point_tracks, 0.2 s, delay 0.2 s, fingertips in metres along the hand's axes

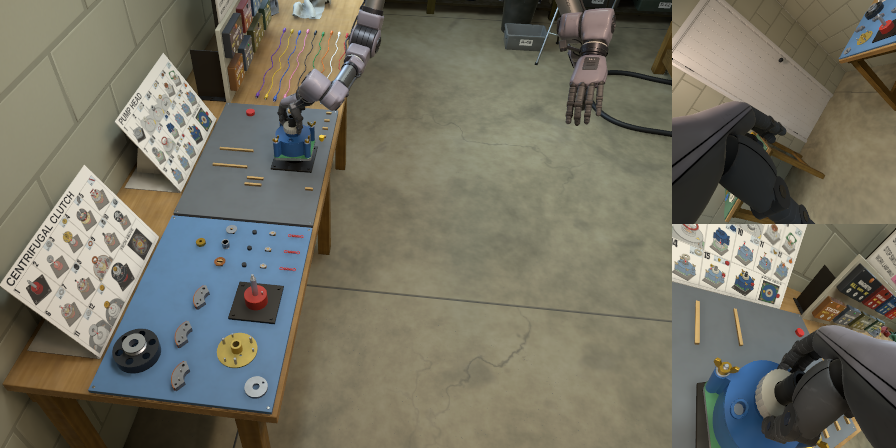R -145 -322 1858, -1 71 71, -67 -53 52, 52, tips 14 13 124, 23 80 125, 5 81 125, -12 43 56, -28 40 51. L 611 -281 1432, 11 89 44, 52 -43 74, 96, tips 15 12 123, 26 -105 124, 5 -106 125, -16 -106 122, -40 -102 103. Base. Camera 1213, 0 -71 -70
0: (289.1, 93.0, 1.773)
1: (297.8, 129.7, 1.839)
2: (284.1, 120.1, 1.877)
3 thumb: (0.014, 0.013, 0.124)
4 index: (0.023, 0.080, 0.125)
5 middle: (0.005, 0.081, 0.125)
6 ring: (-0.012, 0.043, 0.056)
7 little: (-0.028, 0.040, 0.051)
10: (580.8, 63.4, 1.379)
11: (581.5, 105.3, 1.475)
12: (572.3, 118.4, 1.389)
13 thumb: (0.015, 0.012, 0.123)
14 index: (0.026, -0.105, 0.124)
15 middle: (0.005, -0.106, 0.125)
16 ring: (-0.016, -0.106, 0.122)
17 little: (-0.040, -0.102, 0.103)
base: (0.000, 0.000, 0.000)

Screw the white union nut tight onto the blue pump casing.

0: (289.7, 92.7, 1.775)
1: (299.0, 128.9, 1.842)
2: (284.0, 120.2, 1.876)
4 index: (0.023, 0.081, 0.125)
5 middle: (0.005, 0.082, 0.125)
7 little: (-0.027, 0.040, 0.051)
10: (580.8, 63.5, 1.380)
11: (581.5, 105.3, 1.475)
12: (572.3, 118.5, 1.389)
